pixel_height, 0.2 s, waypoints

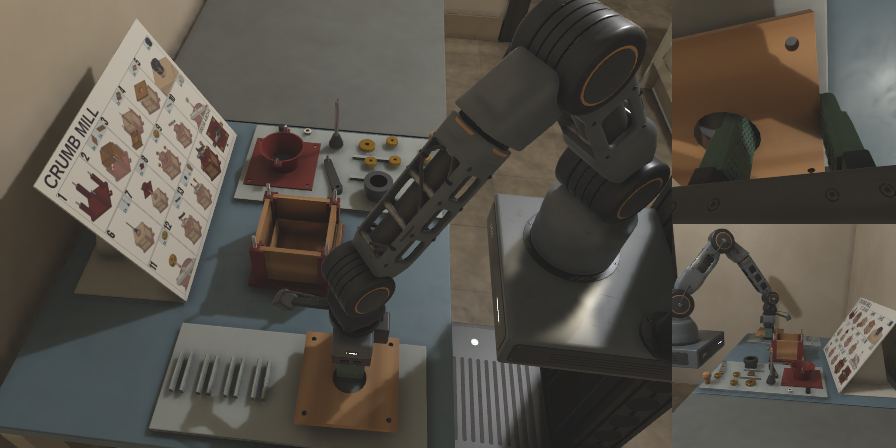R 35 734 374, 0 100 0, 9 0 100, 54. Base. Camera 782, 1 77 64, 100 -2 0

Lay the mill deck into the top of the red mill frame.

R351345063500501500491 B500500501
